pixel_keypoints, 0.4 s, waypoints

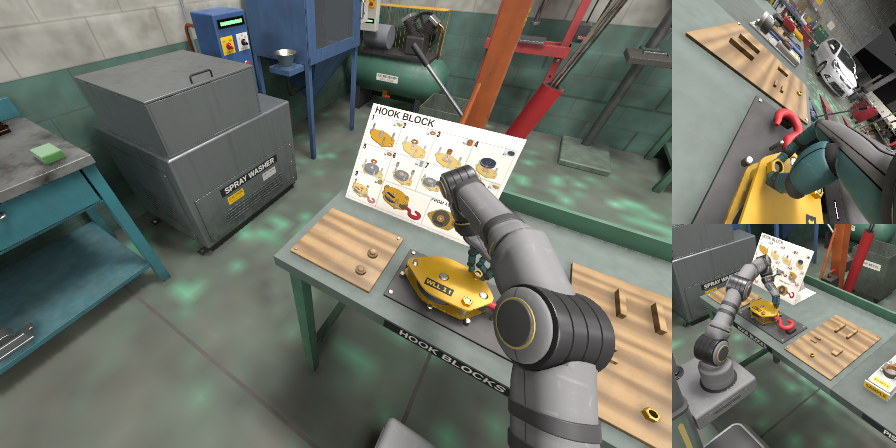R 320 109 640, 0 72 69, 61 55 -57, 7, tips 12 26 104, 13 54 105, 6 37 53. Base. Camera 589, 0 -72 -70

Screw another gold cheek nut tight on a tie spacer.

R663513493634565490649573498t500496500i500504500m500500500 B500500500
